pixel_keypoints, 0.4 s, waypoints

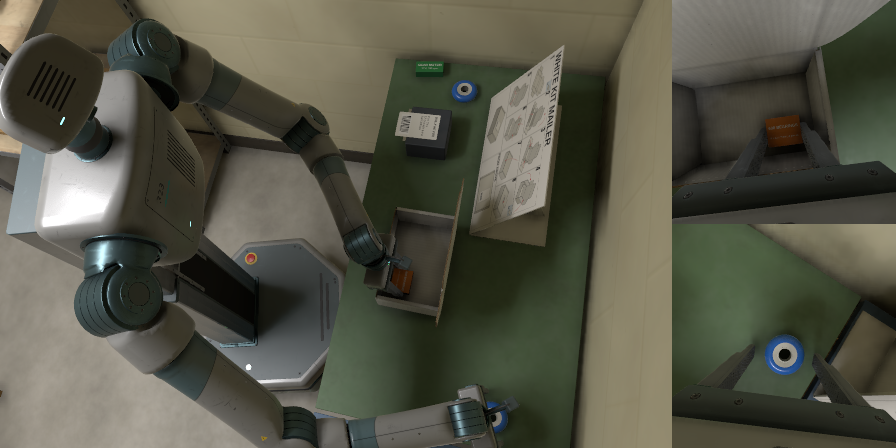R 359 451 1350, 41 27 87, 19 91 -38, 106. L 165 144 1491, 41 38 83, -24 92 -31, 59. Camera 1483, -17 -35 -92

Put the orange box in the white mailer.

R642788500 L547560505560602505566564503
